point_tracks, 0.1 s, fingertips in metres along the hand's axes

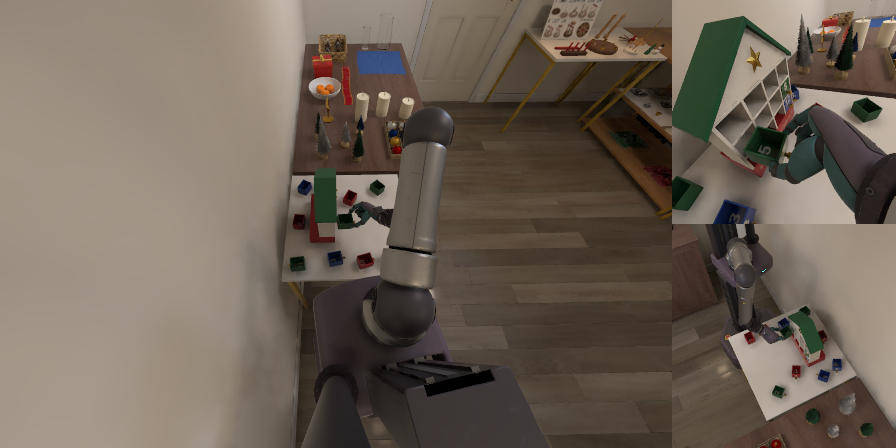R 64 -20 924, -70 45 56, -15 -85 50, 29, tips 15 16 124, 15 75 125, 7 45 63, -10 42 56, -22 42 51. Base. Camera 936, 0 -50 -87
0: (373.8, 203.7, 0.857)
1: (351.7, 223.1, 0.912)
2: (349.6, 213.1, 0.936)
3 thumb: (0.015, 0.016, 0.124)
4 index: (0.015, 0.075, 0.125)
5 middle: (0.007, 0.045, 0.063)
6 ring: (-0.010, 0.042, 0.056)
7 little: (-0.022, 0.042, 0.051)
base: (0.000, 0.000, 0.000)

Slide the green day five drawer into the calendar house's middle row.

0: (371.1, 203.2, 0.859)
1: (348.9, 221.2, 0.917)
2: (347.4, 214.3, 0.934)
3 thumb: (0.016, 0.033, 0.121)
4 index: (0.017, 0.057, 0.121)
7 little: (-0.022, 0.042, 0.050)
